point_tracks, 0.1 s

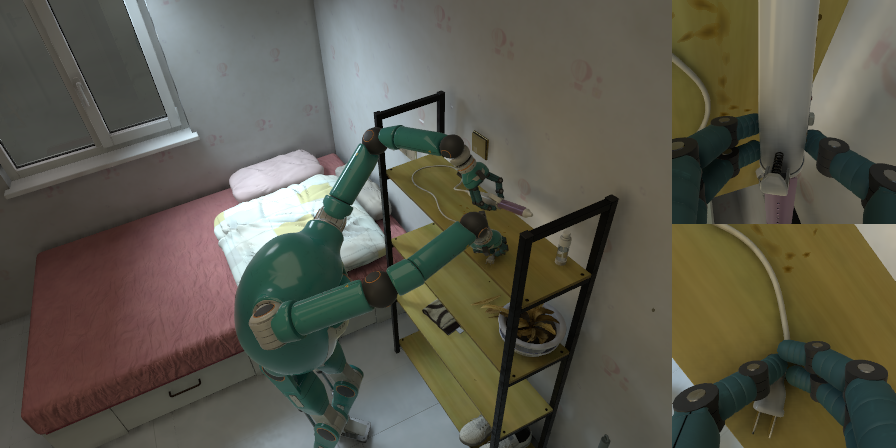R 473 79 1472, 48 32 81, 88 -20 -44, 0, tips 0 -6 143, 12 4 144, -12 9 146. L 502 -73 1544, 66 68 32, 69 -72 10, 27, tips 0 22 145, 12 -22 146, -12 -22 146. Camera 2219, -13 -77 -63
0: (483.1, 237.4, 1.375)
1: (489.2, 250.0, 1.477)
2: (496.0, 248.8, 1.468)
3: (0.000, -0.006, 0.143)
4: (0.012, 0.004, 0.144)
5: (-0.012, 0.009, 0.146)
10: (472.7, 172.7, 1.506)
11: (499.3, 194.5, 1.547)
12: (489.6, 205.1, 1.542)
13: (0.000, 0.022, 0.145)
14: (0.012, -0.022, 0.146)
15: (-0.012, -0.022, 0.146)

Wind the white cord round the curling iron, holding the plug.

0: (482.9, 236.2, 1.373)
1: (486.0, 249.4, 1.479)
2: (499.0, 247.1, 1.462)
3: (0.000, -0.023, 0.145)
4: (0.012, 0.019, 0.146)
5: (-0.012, 0.024, 0.147)
10: (472.6, 172.6, 1.506)
11: (497.7, 196.0, 1.546)
12: (491.0, 203.3, 1.542)
13: (0.000, 0.000, 0.136)
14: (0.012, -0.004, 0.140)
15: (-0.012, -0.003, 0.139)
